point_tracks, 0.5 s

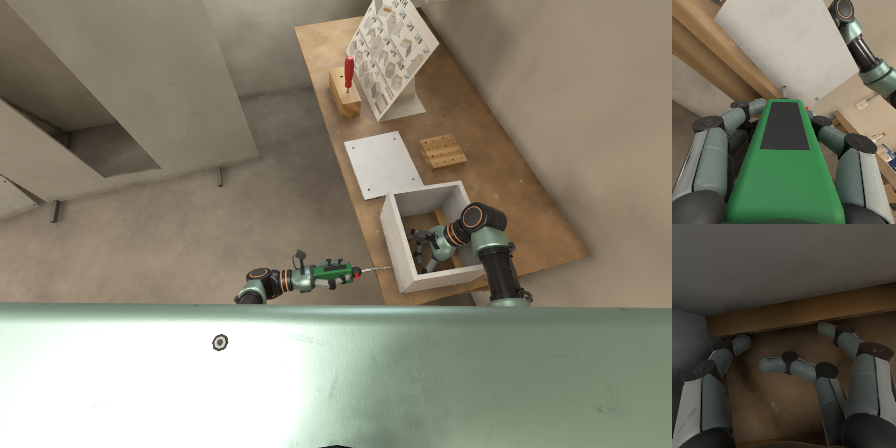R 213 96 792, -47 44 76, -6 -88 47, 43, tips 0 -46 145, 12 45 147, -12 -17 119. L 27 135 776, 99 -13 6, 10 32 -94, 35, tips 0 27 145, 12 -26 146, -12 -25 146. Base. Camera 774, 0 -42 -91
0: (442.3, 240.2, 0.701)
1: (412.1, 267.5, 0.777)
2: (407.9, 246.7, 0.807)
3: (0.000, -0.046, 0.145)
4: (0.012, 0.045, 0.147)
5: (-0.012, -0.017, 0.119)
10: (301.6, 277.5, 0.769)
11: (346.0, 276.4, 0.751)
12: (343.4, 266.8, 0.802)
13: (0.000, 0.027, 0.145)
14: (0.012, -0.026, 0.146)
15: (-0.012, -0.025, 0.146)
base: (0.000, 0.000, 0.000)

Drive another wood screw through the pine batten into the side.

0: (439.5, 240.8, 0.701)
1: (408.7, 267.8, 0.777)
2: (404.9, 246.9, 0.807)
3: (0.000, -0.047, 0.145)
4: (0.012, 0.044, 0.147)
5: (-0.012, -0.016, 0.119)
10: (307.5, 276.2, 0.767)
11: (351.7, 273.8, 0.757)
12: (349.4, 266.8, 0.794)
13: (0.000, -0.016, 0.120)
14: (0.012, 0.009, 0.131)
15: (-0.012, 0.009, 0.131)
base: (0.000, 0.000, 0.001)
